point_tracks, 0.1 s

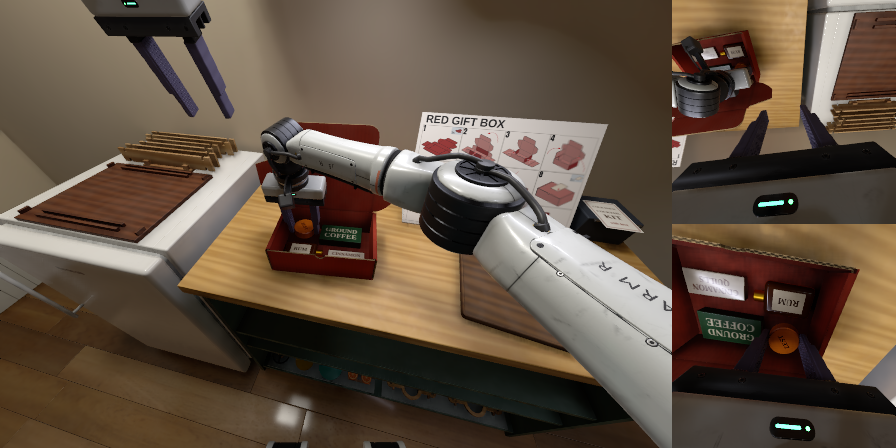R -84 9 597, 2 59 80, -99 -8 9, 55. L -232 -211 407, 4 45 89, -99 -8 9, 60. Base. Head 0 43. Camera 458, 0 -73 -69
0: (296.1, 195.3, 0.501)
1: (317.2, 227.7, 0.594)
2: (289.7, 225.4, 0.600)
10: (158.6, 25.4, 0.300)
11: (187.0, 106.2, 0.411)
12: (228.5, 107.9, 0.404)
base: (0.000, 0.000, 0.000)
head: (-0.001, 0.759)

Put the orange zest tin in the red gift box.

0: (296.7, 202.1, 0.514)
1: (315.4, 232.5, 0.607)
2: (292.1, 230.5, 0.613)
10: (158.6, 25.4, 0.300)
11: (186.9, 106.2, 0.411)
12: (228.5, 107.9, 0.404)
